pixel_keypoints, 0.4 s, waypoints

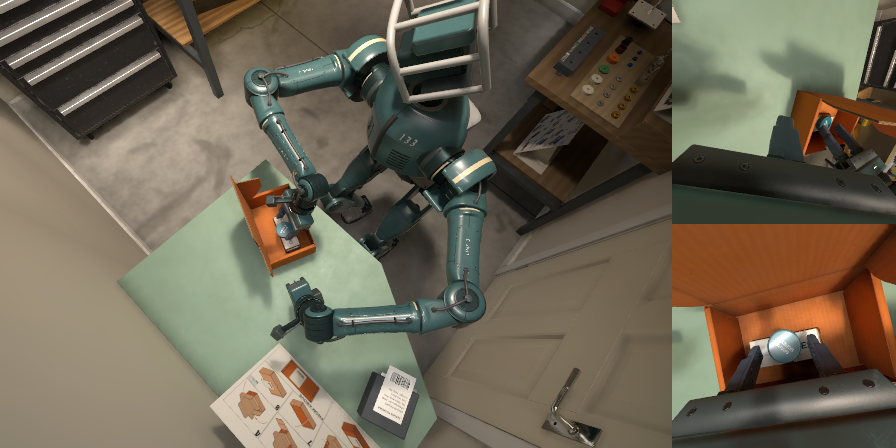R -151 6 956, -46 46 76, -40 -87 29, 63. L -112 176 859, -37 -14 92, -30 -92 -26, 0. Base. Camera 981, 8 -34 -94

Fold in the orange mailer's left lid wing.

R456433480447486482437451482 L470622500456590499459604502 B500500500
